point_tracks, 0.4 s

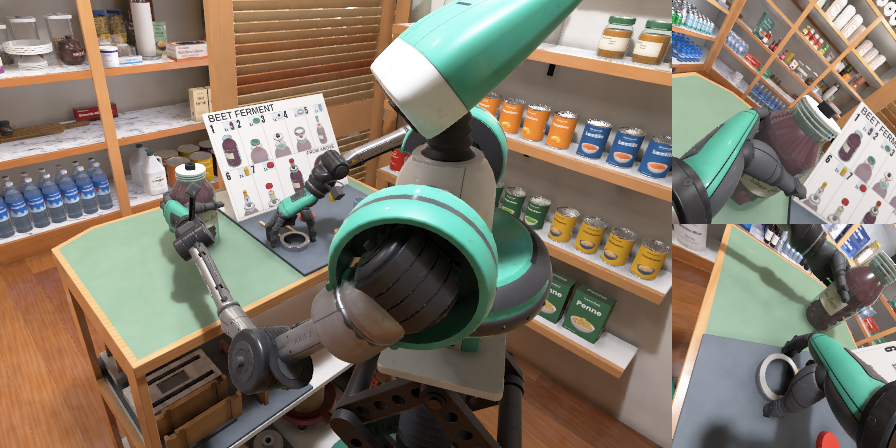R -110 40 1160, -5 86 50, -97 8 -25, 86, tips 15 -4 125, 24 97 125, 6 97 125, -10 40 66, -21 39 60. L -338 -57 1105, 24 -31 92, 96 19 -19, 96, tips 15 10 124, 21 -117 117, 4 -112 123, -13 -112 119, -28 -108 99. Base. Camera 652, 6 -86 -51
0: (292.5, 196.8, 1.100)
1: (312.5, 236.5, 1.173)
2: (271.6, 240.4, 1.147)
3: (0.015, -0.004, 0.125)
4: (0.024, 0.097, 0.125)
5: (0.006, 0.097, 0.125)
6: (-0.010, 0.040, 0.066)
7: (-0.021, 0.039, 0.060)
10: (168.3, 214.1, 0.994)
11: (218.5, 203.9, 1.094)
12: (175.4, 195.6, 1.116)
13: (0.015, 0.010, 0.124)
14: (0.021, -0.117, 0.117)
15: (0.004, -0.112, 0.123)
16: (-0.013, -0.112, 0.119)
17: (-0.028, -0.108, 0.099)
base: (0.000, 0.000, 0.000)

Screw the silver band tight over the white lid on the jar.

0: (292.6, 196.8, 1.100)
1: (310.5, 236.7, 1.172)
2: (274.3, 240.2, 1.150)
3: (0.015, 0.002, 0.125)
4: (0.024, 0.088, 0.125)
5: (0.006, 0.090, 0.126)
6: (-0.010, 0.040, 0.065)
10: (169.0, 213.8, 0.996)
11: (219.0, 203.6, 1.095)
12: (176.6, 195.5, 1.118)
13: (0.016, 0.004, 0.126)
14: (0.020, -0.115, 0.117)
15: (0.004, -0.105, 0.124)
16: (-0.012, -0.107, 0.120)
17: (-0.027, -0.107, 0.100)
